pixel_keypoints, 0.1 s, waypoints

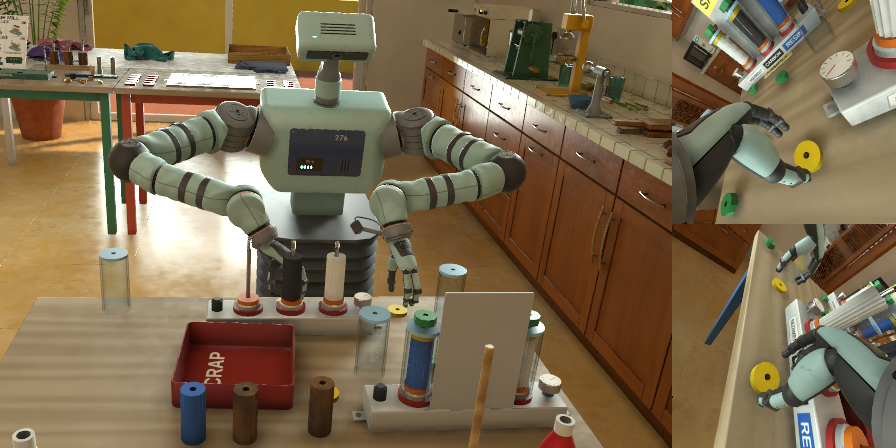R -105 142 1486, -6 93 37, 91 20 -36, 37, tips 12 5 105, 13 74 105, 5 36 62. L 135 149 1481, -7 93 36, -46 -35 82, 56, tips 12 -5 105, 20 -73 105, 5 -74 105. Base. Camera 1518, 7 -93 -37

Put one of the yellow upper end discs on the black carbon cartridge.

R452521500439594499461603501t500501500i500500500m500500500 L567532504552598506572623503t500500500i500500500m500500500 B500500500
